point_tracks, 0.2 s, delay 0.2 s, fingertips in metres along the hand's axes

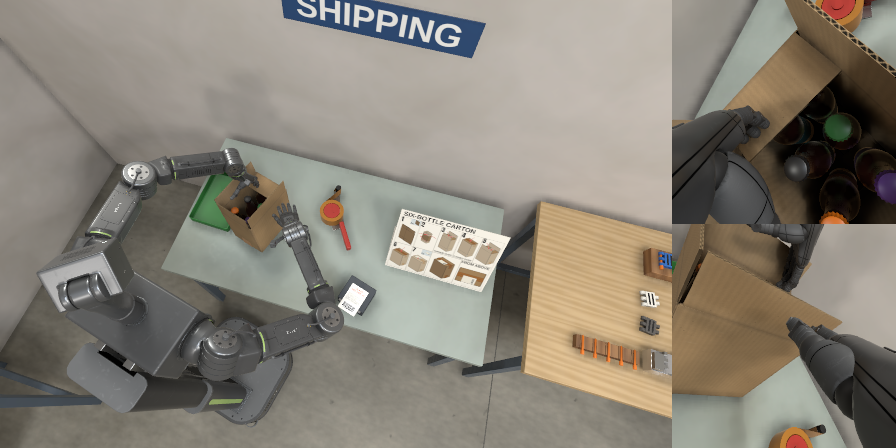R -179 14 1439, -3 36 93, -33 -89 33, 25, tips 46 87 63, 22 120 81, 4 129 86, -15 122 82, -34 103 72. L -355 -116 1507, -32 74 59, -49 40 -77, 81, tips 13 31 89, 18 -109 90, 3 -110 91, -11 -111 87, -26 -106 69. Base. Camera 2370, 0 -40 -91
0: (283.5, 214.5, 1.327)
1: (288.4, 232.2, 1.432)
2: (284.9, 221.4, 1.447)
3 thumb: (0.046, 0.087, 0.063)
4 index: (0.022, 0.120, 0.081)
5 middle: (0.004, 0.129, 0.086)
6 ring: (-0.015, 0.122, 0.082)
7 little: (-0.034, 0.103, 0.072)
10: (249.1, 167.3, 1.436)
11: (234.2, 197.5, 1.468)
12: (251.7, 188.6, 1.546)
13 thumb: (0.013, 0.031, 0.089)
14 index: (0.018, -0.109, 0.090)
15 middle: (0.003, -0.110, 0.091)
16 ring: (-0.011, -0.111, 0.087)
17 little: (-0.026, -0.106, 0.069)
base: (0.000, 0.000, 0.000)

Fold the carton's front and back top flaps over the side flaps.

0: (283.1, 214.3, 1.327)
1: (288.1, 232.1, 1.432)
2: (284.6, 221.2, 1.447)
4 index: (0.022, 0.120, 0.082)
5 middle: (0.004, 0.128, 0.087)
10: (232.6, 174.7, 1.372)
11: (225.4, 204.0, 1.442)
12: (244.2, 188.4, 1.496)
14 index: (0.018, -0.110, 0.089)
15 middle: (0.004, -0.109, 0.092)
